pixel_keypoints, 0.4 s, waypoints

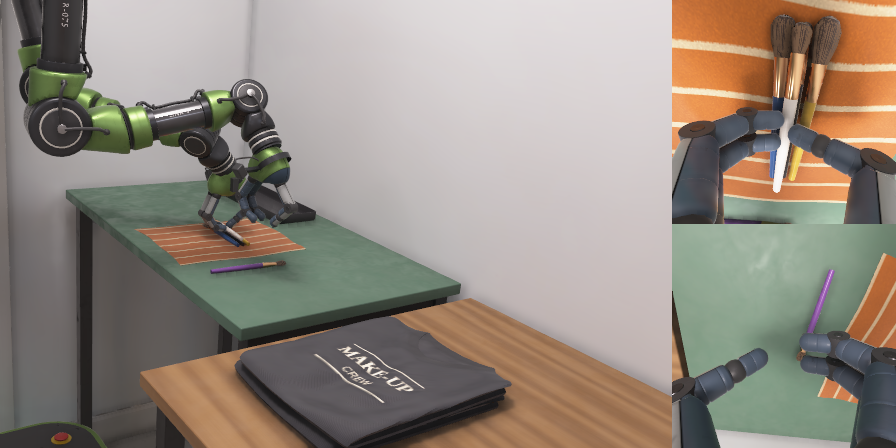R -138 0 1433, -9 95 29, -78 -25 57, 28, tips 0 -23 129, 12 22 131, -12 22 131. L -256 15 1689, -10 95 28, 81 -9 58, 4, tips 0 12 127, 12 -9 130, -12 -9 130. Base. Camera 534, 10 -95 -28

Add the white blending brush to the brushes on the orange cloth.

R426418518430512514414500520t500500500i500500500m500500500 L391432500392507499385509501t500499500i500501500m500501500 B500500500
